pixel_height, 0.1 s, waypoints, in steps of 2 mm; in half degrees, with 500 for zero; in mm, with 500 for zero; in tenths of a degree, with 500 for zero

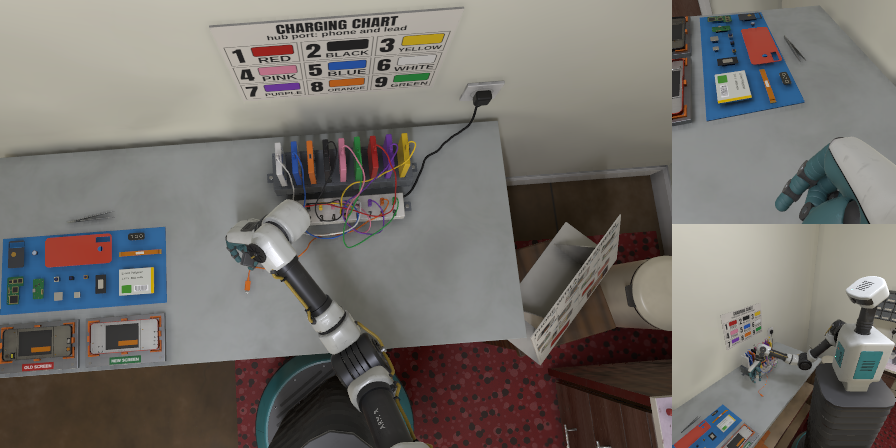R -220 1161 111, -10 85 -51, -85 20 49, 10, tips 15 29 125, 15 65 126, 7 43 74, -10 40 66, -21 39 59. Base. Camera 2091, -1 99 17, 100 1 0

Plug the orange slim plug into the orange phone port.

R245264455500477513500t500500499i499500499m500500500r500500500l500500500 B500500500
